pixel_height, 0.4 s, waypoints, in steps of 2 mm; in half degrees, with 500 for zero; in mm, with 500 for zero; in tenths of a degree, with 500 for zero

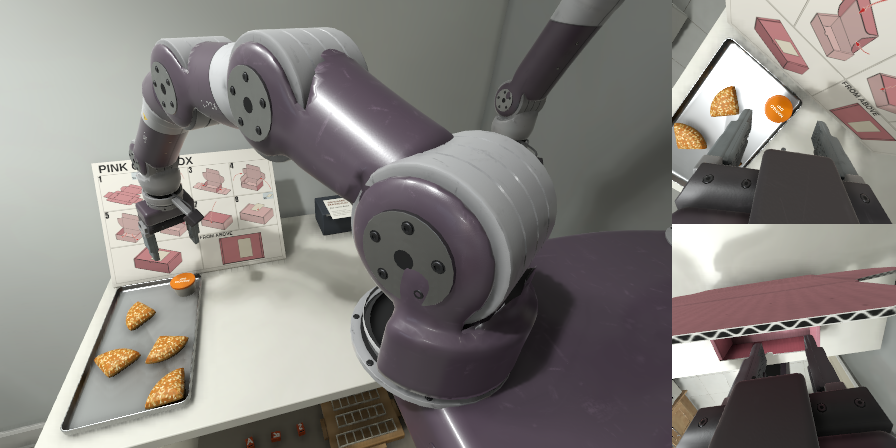R 325 350 620, 0 100 0, 96 0 28, 50. L -357 422 597, -17 97 16, 70 0 71, 77. Base. Camera 1418, 0 53 85, 100 1 0

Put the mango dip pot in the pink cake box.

R489208534 L179266468497500498497 B500500500
